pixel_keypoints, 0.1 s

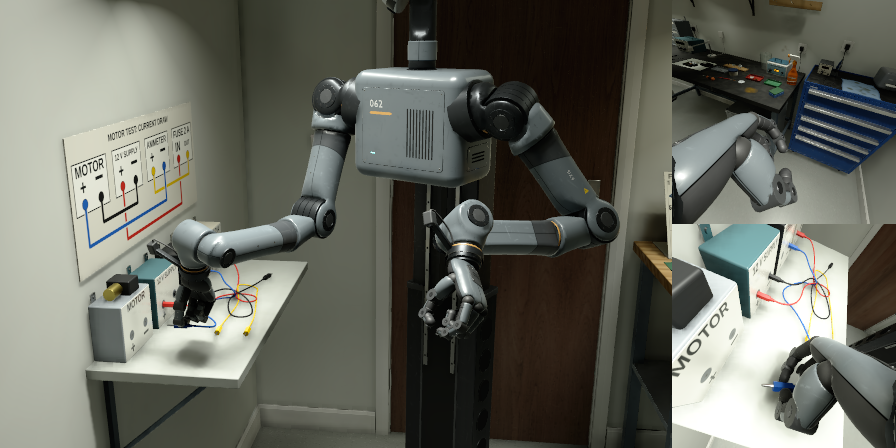R -337 228 1540, -30 95 -6, 27 14 95, 1, tips 16 33 107, 25 55 109, 6 45 63, -14 43 56. L 165 182 1180, -60 80 -1, -49 -35 80, 12, tips 17 -27 107, 26 -66 109, 6 -43 75, -13 -40 67. Base. Camera 1611, -1 -96 -27

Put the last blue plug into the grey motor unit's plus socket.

R356585495337663498341663493t502506497i500495497m500500500r500500500 L639575500590653502603668498t500500500i500499499m500500500r500500499 B500500500
